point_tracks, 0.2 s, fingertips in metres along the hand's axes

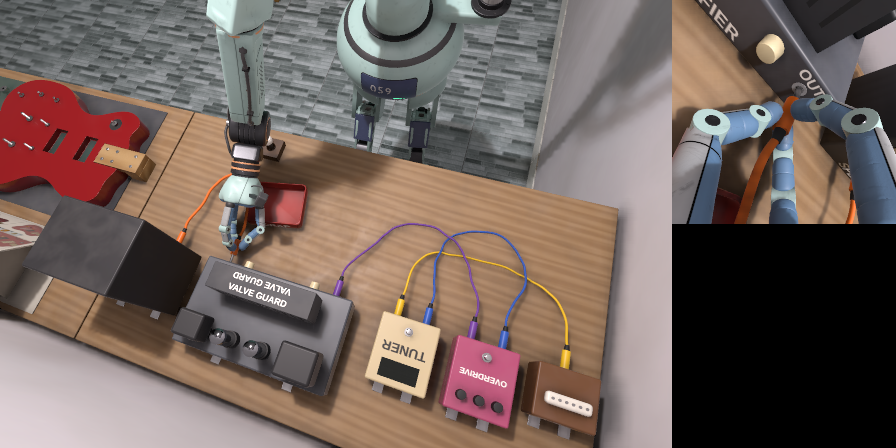R -214 44 844, -15 97 17, -98 -13 -14, 8, tips 0 -10 144, 13 8 145, -10 5 145. Base. Camera 811, -12 -36 -93
0: (242.4, 188.5, 0.823)
1: (242.9, 243.9, 0.846)
2: (229.7, 242.4, 0.842)
3 thumb: (0.000, -0.010, 0.144)
4 index: (0.013, 0.008, 0.145)
5 middle: (-0.010, 0.005, 0.145)
base: (0.000, 0.000, 0.000)

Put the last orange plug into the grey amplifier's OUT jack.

0: (238.4, 197.9, 0.818)
1: (247.8, 254.2, 0.844)
2: (217.7, 251.0, 0.835)
3 thumb: (0.000, 0.023, 0.117)
4 index: (-0.028, -0.016, 0.101)
5 middle: (0.030, -0.018, 0.101)
